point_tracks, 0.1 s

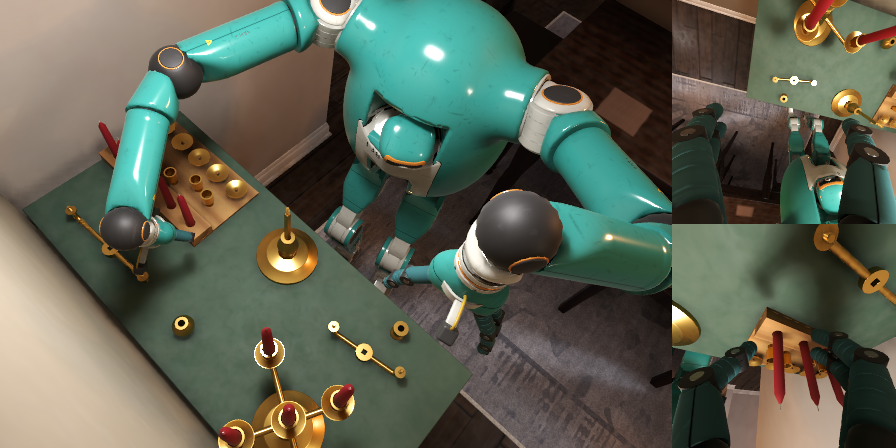R -361 19 963, -8 5 100, -98 -17 -7, 60, tips 0 -39 145, 12 37 147, -12 38 147. L 139 116 605, -10 47 88, -85 -50 17, 126, tips 0 75 145, 12 -74 147, -12 -74 147. Base. Camera 1014, 10 -47 -88
0: (147.9, 230.0, 0.844)
1: (185.5, 234.9, 0.966)
2: (148.3, 228.6, 0.961)
3: (0.000, -0.039, 0.145)
4: (0.012, 0.037, 0.147)
5: (-0.012, 0.038, 0.147)
10: (470.2, 276.6, 0.499)
11: (390.9, 280.6, 0.617)
12: (487.0, 338.5, 0.592)
13: (0.000, 0.075, 0.145)
14: (0.012, -0.074, 0.147)
15: (-0.012, -0.074, 0.147)
base: (0.000, 0.000, 0.000)

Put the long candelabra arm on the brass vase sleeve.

0: (139.6, 232.3, 0.851)
1: (174.6, 234.8, 0.975)
2: (136.0, 234.0, 0.964)
4: (0.012, 0.038, 0.147)
